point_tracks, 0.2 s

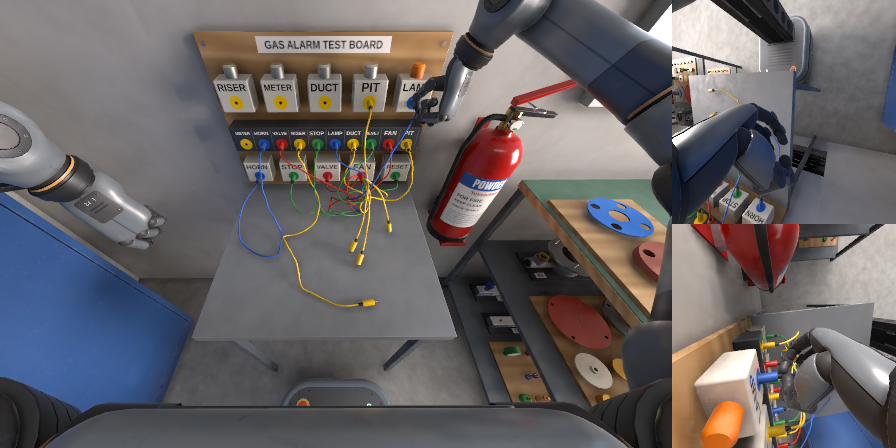R 185 -268 526, -63 -9 77, 33 87 37, 0, tips 14 41 108, 24 53 111, 6 45 64, -14 43 57. L -372 -3 430, -31 0 95, -63 -75 -20, 6, tips 18 -30 108, 25 -62 109, 6 -44 75, -13 -40 67. Base. Head 0 50. Camera 1282, 0 -65 -76
0: (469.8, 90.3, 0.433)
1: (412.9, 104.5, 0.522)
2: (414.6, 113.5, 0.529)
3: (0.014, 0.041, 0.108)
4: (0.024, 0.053, 0.111)
5: (0.006, 0.045, 0.064)
6: (-0.014, 0.043, 0.057)
10: (96.9, 221.1, 0.316)
11: (135.5, 216.4, 0.427)
12: (146.5, 226.7, 0.433)
13: (0.018, -0.030, 0.108)
14: (0.025, -0.062, 0.109)
15: (0.006, -0.044, 0.075)
16: (-0.013, -0.040, 0.067)
base: (0.000, 0.000, 0.000)
head: (-0.001, 0.869)

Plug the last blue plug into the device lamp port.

0: (469.7, 90.0, 0.433)
1: (412.7, 103.8, 0.521)
2: (414.5, 113.4, 0.529)
3: (0.017, 0.030, 0.108)
4: (0.025, 0.062, 0.109)
5: (0.006, 0.045, 0.072)
6: (-0.014, 0.041, 0.066)
10: (96.7, 221.3, 0.316)
11: (135.3, 216.5, 0.427)
12: (146.5, 226.9, 0.433)
15: (0.006, -0.044, 0.074)
16: (-0.013, -0.040, 0.066)
